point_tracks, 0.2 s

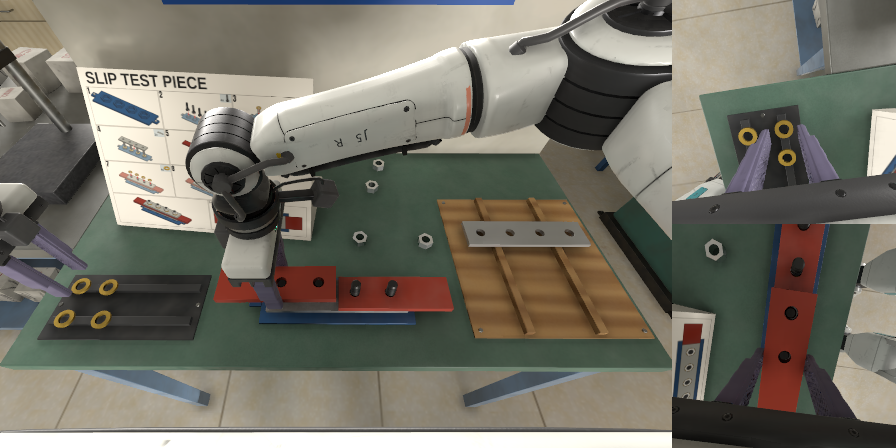R -95 93 467, 0 61 80, 0 80 -61, 58. L -463 92 504, 0 61 80, 1 -80 61, 40. Base. Head 0 53. Camera 1305, 0 -61 -80
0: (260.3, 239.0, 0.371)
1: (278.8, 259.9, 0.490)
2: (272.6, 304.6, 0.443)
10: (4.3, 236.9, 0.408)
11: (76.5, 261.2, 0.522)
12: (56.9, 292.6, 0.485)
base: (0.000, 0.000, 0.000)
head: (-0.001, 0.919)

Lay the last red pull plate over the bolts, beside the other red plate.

0: (262.3, 245.1, 0.383)
1: (279.4, 266.7, 0.499)
2: (274.3, 304.9, 0.458)
10: (3.9, 237.0, 0.408)
11: (76.3, 261.2, 0.521)
12: (56.6, 292.7, 0.485)
